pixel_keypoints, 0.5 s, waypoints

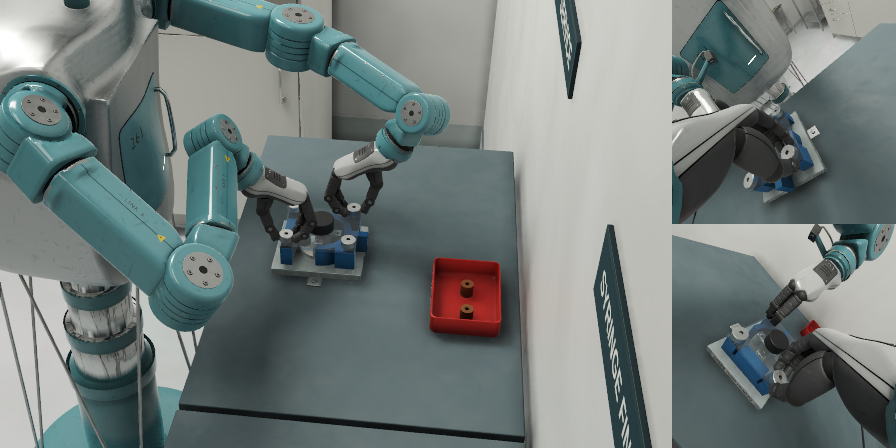R -84 15 1611, 0 79 61, 100 -5 5, 18, tips 14 30 124, 24 63 125, 6 63 125. L 33 -29 1671, -1 79 61, 100 0 0, 18, tips 16 -31 123, 24 -64 125, 6 -64 125. Base. Camera 1062, 0 -80 -61

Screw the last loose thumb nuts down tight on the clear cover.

R448423500441522492457503508t499497500i500503500m500504500 L519387500526465508510482492t500502500i500498500m500498500
